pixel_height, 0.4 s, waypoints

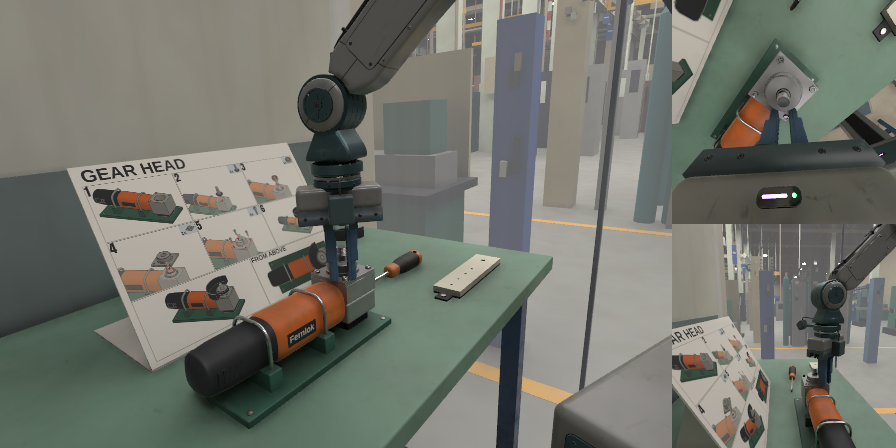R -3 209 535, 0 100 -1, 100 0 8, 14. Base. Camera 313, -1 25 97, 100 6 0

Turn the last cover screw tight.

R353273103501499500498 B500500500
